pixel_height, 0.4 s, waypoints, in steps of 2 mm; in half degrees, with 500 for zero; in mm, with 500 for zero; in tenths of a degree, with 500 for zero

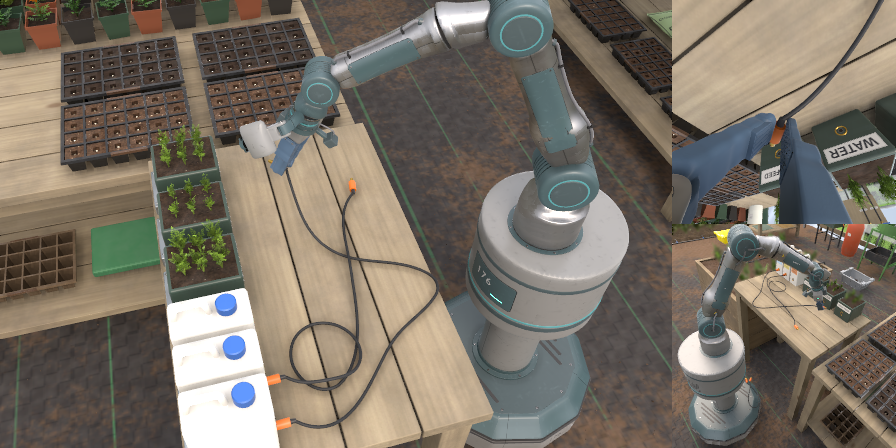R -122 1011 1033, -39 92 1, -47 -19 -86, 12. Base. Camera 1973, 0 76 65, 100 0 0

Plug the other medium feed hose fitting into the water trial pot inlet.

R280190474500443490488 B500500500
